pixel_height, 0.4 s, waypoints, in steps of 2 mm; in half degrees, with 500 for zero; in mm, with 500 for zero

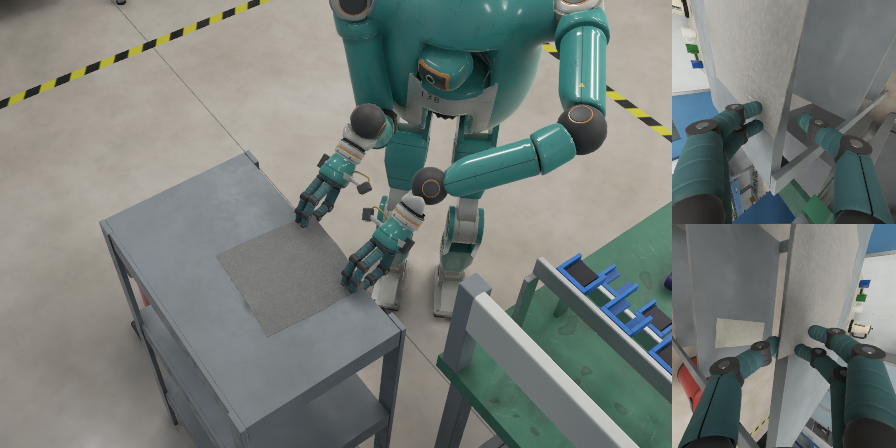R -46 1253 1028, -51 63 -59, -40 -78 -49, 21, tips 0 -11 146, 12 34 147, -12 19 147. L 54 1261 874, -56 66 -50, 50 75 43, 38, tips 0 24 146, 12 -32 147, -12 -31 147. Camera 2152, 1 78 63, 100 -1 0

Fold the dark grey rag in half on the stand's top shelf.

R310217451498500502488t500508500i500500500m500491499 L360280448499500502483t500490500i500508500m500508500
